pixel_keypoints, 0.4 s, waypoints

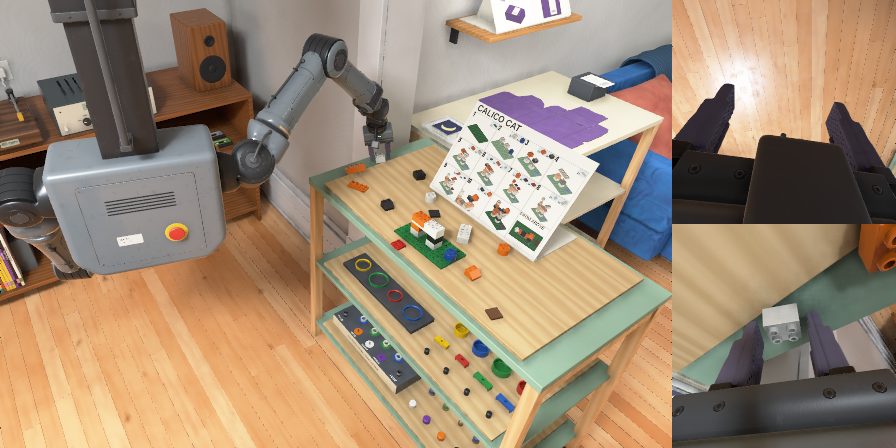R 151 -238 1816, 13 61 78, -99 14 6, 44. L -766 10 1803, -3 78 62, 95 -17 26, 94. Base. Camera 1755, 2 -78 -62

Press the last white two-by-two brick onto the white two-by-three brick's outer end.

R540358500548394500537396500 L267461500
